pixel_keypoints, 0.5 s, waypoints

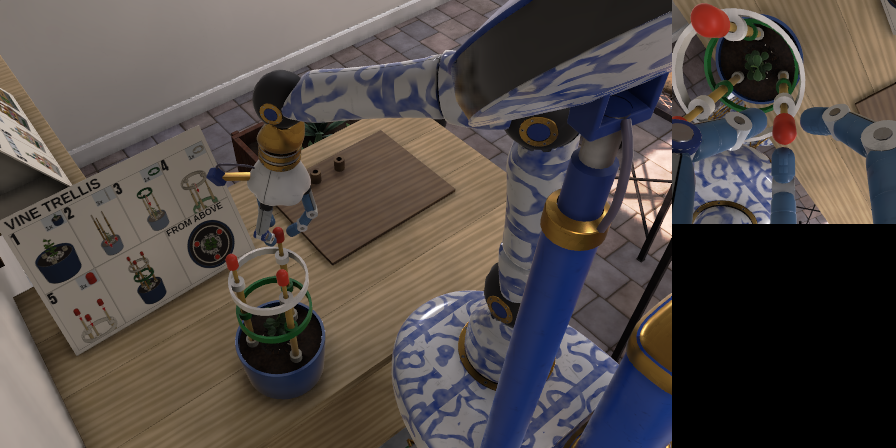R -92 8 1030, -8 68 73, 41 -65 64, 27, tips 0 -22 146, 19 11 146, -18 10 145. Base. Camera 1101, -5 -67 -74

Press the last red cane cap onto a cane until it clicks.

R467385431444497428465454446t500490501i510506501m490506501 B500500500
